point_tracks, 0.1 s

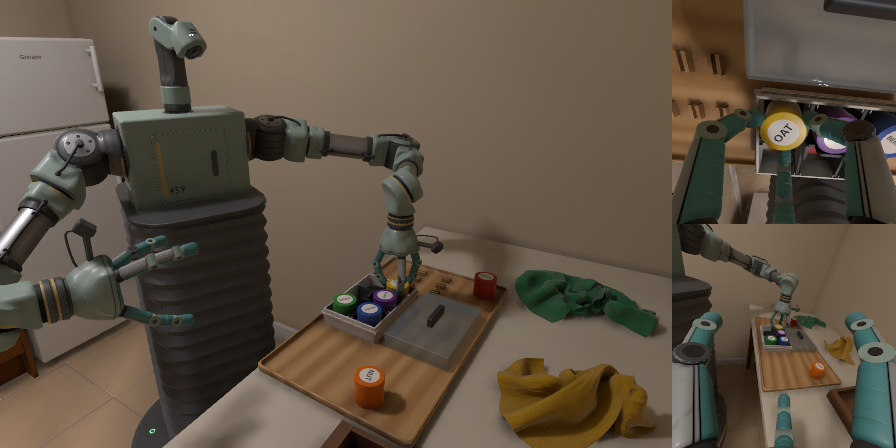R -250 74 675, 78 -17 61, 59 53 -61, 142, tips 0 -82 147, 71 41 147, -71 41 147. L 149 143 1034, 1 93 37, 2 37 -93, 48, tips 0 32 146, 28 -17 146, -28 -16 147. Base. Camera 1384, -1 -93 -37
0: (91.2, 290.2, 0.602)
1: (158.9, 241.1, 0.724)
2: (196.8, 302.8, 0.626)
3: (0.000, -0.082, 0.147)
4: (0.071, 0.041, 0.147)
5: (-0.071, 0.041, 0.147)
10: (398.7, 236.7, 0.990)
11: (398.8, 289.5, 1.002)
12: (394.5, 275.5, 1.066)
13: (0.000, 0.032, 0.146)
14: (0.028, -0.017, 0.146)
15: (-0.028, -0.016, 0.147)
base: (0.000, 0.000, 0.000)

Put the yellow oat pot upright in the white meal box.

0: (91.2, 290.2, 0.602)
1: (158.9, 241.0, 0.724)
2: (196.9, 302.8, 0.626)
10: (398.7, 237.2, 0.990)
11: (398.9, 290.4, 1.001)
12: (394.4, 275.5, 1.068)
13: (0.000, 0.034, 0.146)
14: (0.031, -0.018, 0.146)
15: (-0.029, -0.017, 0.147)
